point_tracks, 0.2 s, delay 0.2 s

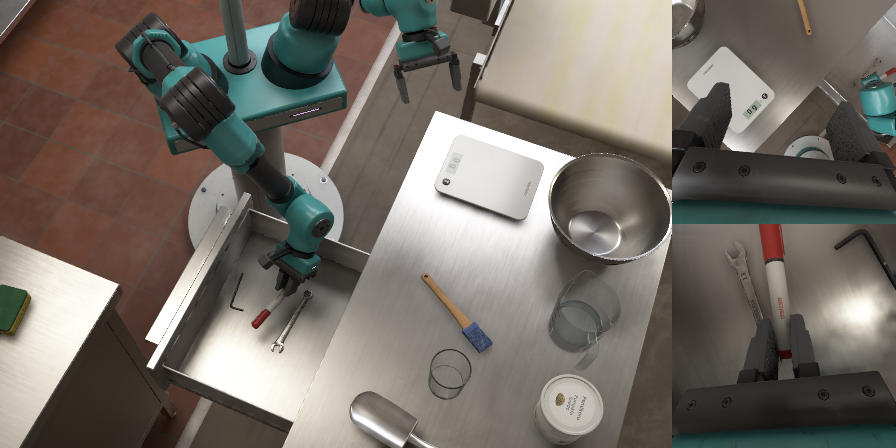R -114 144 1867, -31 83 47, -78 -50 38, 16. L 186 -264 1595, 22 91 34, -97 24 -1, 94. Camera 1774, 0 -48 -88
0: (300.8, 243.2, 1.811)
1: (291.6, 289.8, 1.860)
2: (279.9, 281.6, 1.873)
10: (418.1, 28.1, 1.554)
11: (401.4, 95.6, 1.595)
12: (457.6, 81.9, 1.595)

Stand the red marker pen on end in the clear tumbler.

0: (309.7, 240.9, 1.743)
1: (301.6, 289.0, 1.794)
2: (296.3, 284.2, 1.806)
10: (418.0, 28.1, 1.554)
11: (401.4, 95.6, 1.595)
12: (457.5, 81.9, 1.595)
